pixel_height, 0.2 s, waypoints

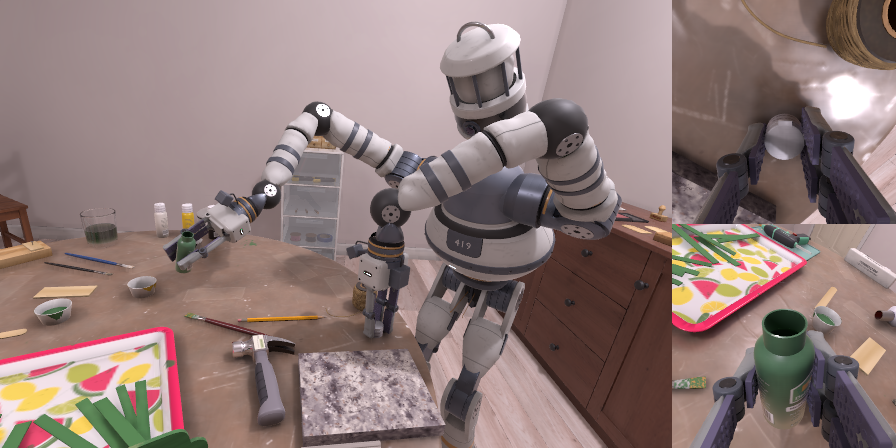R -293 311 629, -63 42 -66, -78 -32 54, 30. L 105 390 549, 1 100 0, 73 0 69, 26. Camera 413, 2 33 94, 100 -7 0

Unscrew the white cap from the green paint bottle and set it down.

R156252100513493513470 L375323023500500500474
